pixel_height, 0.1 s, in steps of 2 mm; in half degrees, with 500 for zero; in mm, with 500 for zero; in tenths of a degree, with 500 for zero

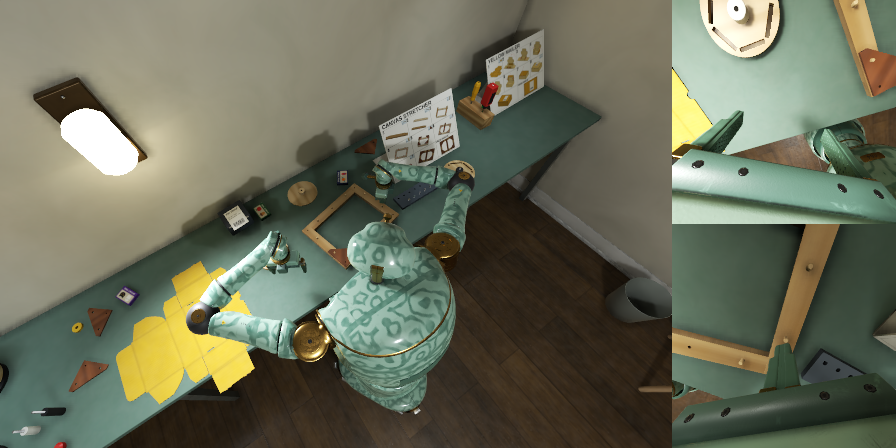R 107 1145 791, 0 100 0, 25 0 97, 0. L -273 1054 432, 0 100 0, 100 0 2, 108. Base. Camera 1999, -8 86 51, 100 9 0

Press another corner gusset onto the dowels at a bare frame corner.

R381199427500500500501 L288269472500500500500 B500515500
